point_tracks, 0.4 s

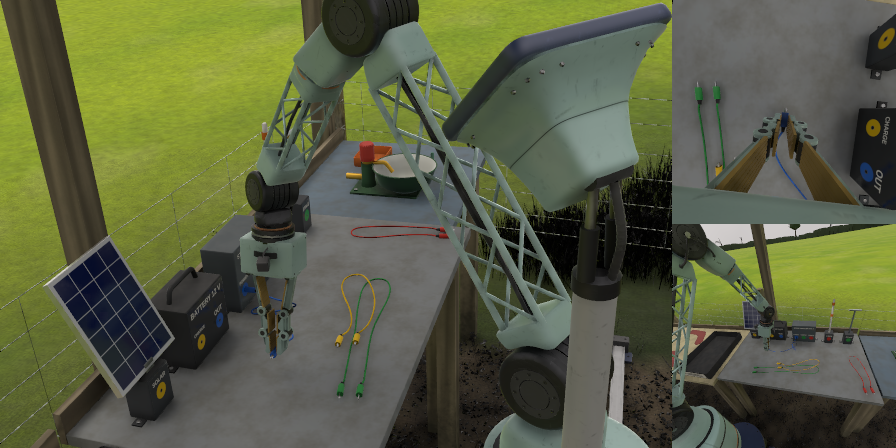R -129 253 1697, 0 96 28, -94 -9 33, 12. Base. Camera 1858, -7 -89 -44
0: (273.9, 288.3, 1.663)
1: (282.2, 341.5, 1.691)
2: (268.5, 339.4, 1.702)
base: (0.000, 0.000, 0.000)

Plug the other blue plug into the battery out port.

0: (264.6, 271.3, 1.701)
1: (263.4, 322.6, 1.735)
2: (259.3, 318.6, 1.751)
